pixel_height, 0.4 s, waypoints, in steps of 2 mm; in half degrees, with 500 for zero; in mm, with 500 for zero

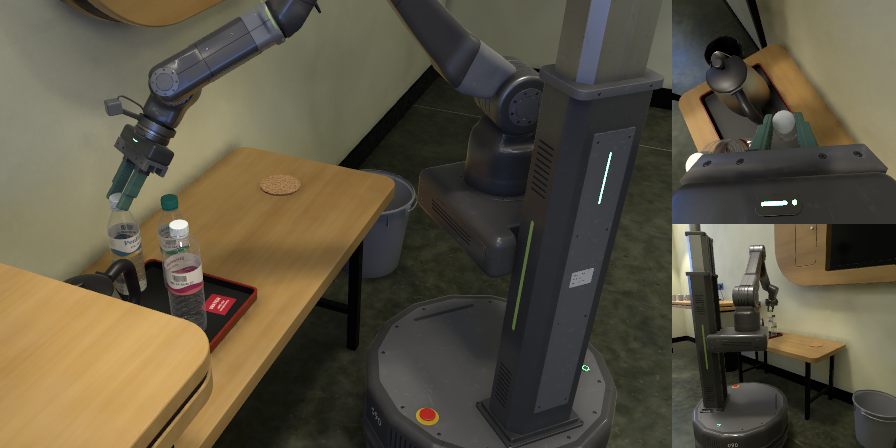R -370 665 1134, -47 80 -37, -63 -1 78, 30. Camera 1408, 1 53 85, 100 -2 0

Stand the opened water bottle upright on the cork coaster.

R130174372500514500471
